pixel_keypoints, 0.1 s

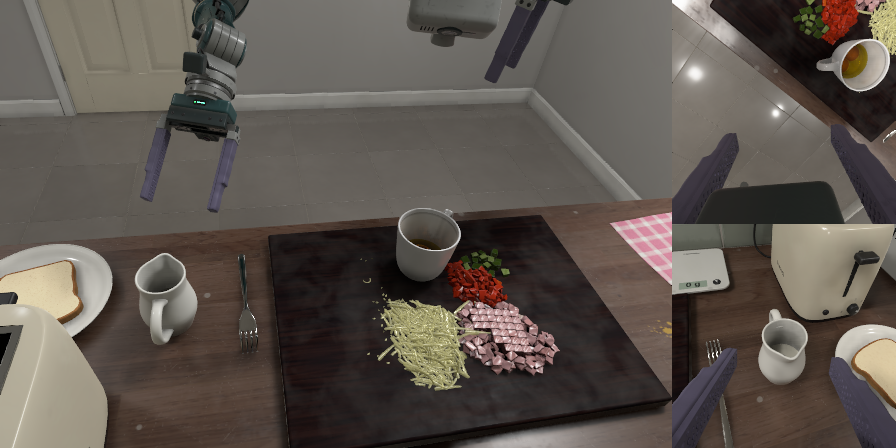R -205 -36 623, -18 96 -22, -98 -17 8, 80. L 238 -225 669, -23 73 65, -55 46 -70, 80. Camera 578, 7 -72 -69

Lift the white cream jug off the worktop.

R367338501 L709136501
